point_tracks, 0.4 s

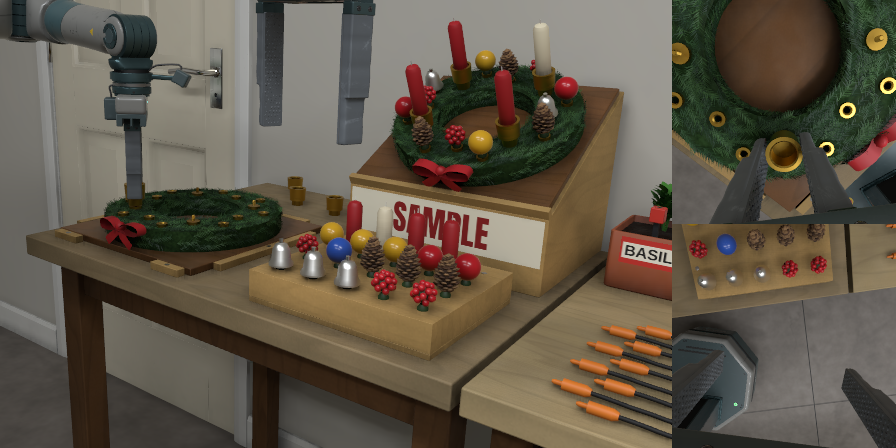R -29 -104 715, -4 96 26, 61 23 -76, 128. L -352 -61 1220, -4 96 26, 23 27 -94, 34. Base. Camera 358, 4 -96 -26
0: (310.2, -0.8, 0.683)
1: (267.5, 113.4, 0.771)
2: (351.8, 131.5, 0.659)
10: (131.9, 119.5, 1.189)
11: (133.5, 191.6, 1.195)
12: (134.7, 184.9, 1.246)
base: (0.000, 0.000, 0.000)

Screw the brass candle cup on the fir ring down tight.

0: (310.5, -1.0, 0.683)
1: (267.8, 113.2, 0.771)
2: (352.1, 131.2, 0.659)
10: (132.0, 120.0, 1.188)
11: (130.0, 189.7, 1.211)
12: (138.2, 187.6, 1.229)
